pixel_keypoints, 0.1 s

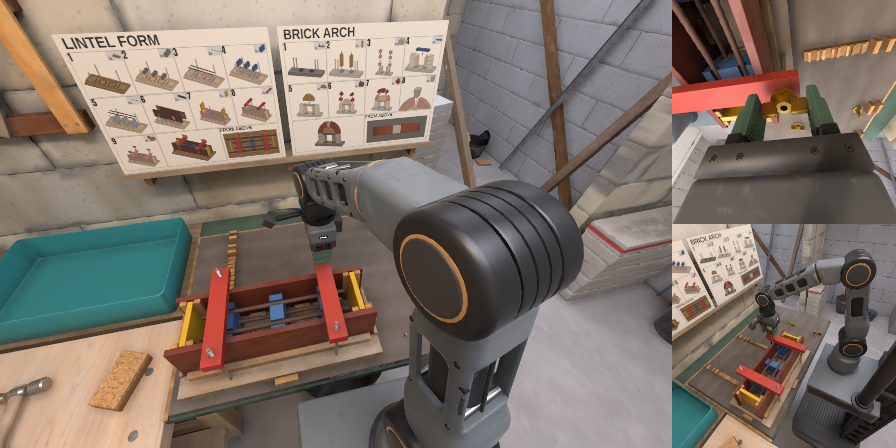R -37 56 627, -1 72 69, -25 -67 70, 51. Base. Head -12 44. Camera 677, 0 -72 -69

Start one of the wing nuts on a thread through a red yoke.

R481477503487555497480518507
